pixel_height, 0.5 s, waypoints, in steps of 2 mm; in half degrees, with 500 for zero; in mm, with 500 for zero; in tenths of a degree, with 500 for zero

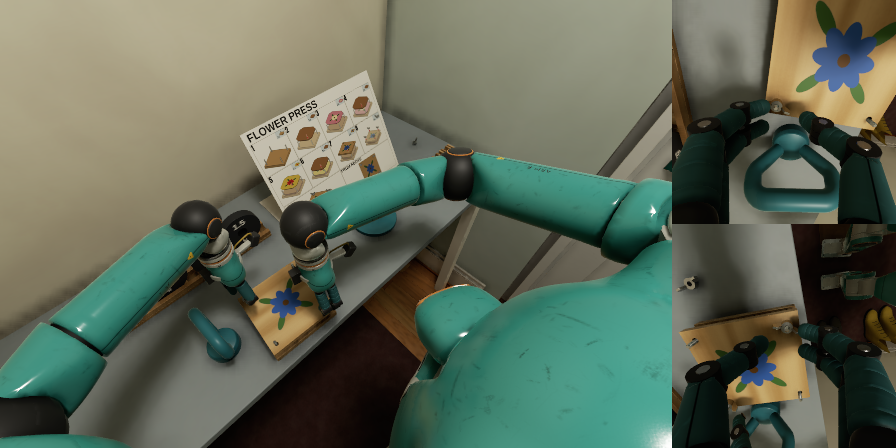R -72 588 287, 0 100 0, 52 0 -86, 29, tips 0 -24 145, 12 22 146, -12 22 146. L -240 589 299, 0 100 0, 73 0 -68, 29, tips 0 24 146, 12 -22 146, -12 -23 146. Base. Camera 1483, -5 78 63, 100 7 0

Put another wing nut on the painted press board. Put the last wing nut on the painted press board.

R320292452500500500491t500503500i500499501m500499501 L249305452500500500492t500497500i500501501m500503501 B500500500
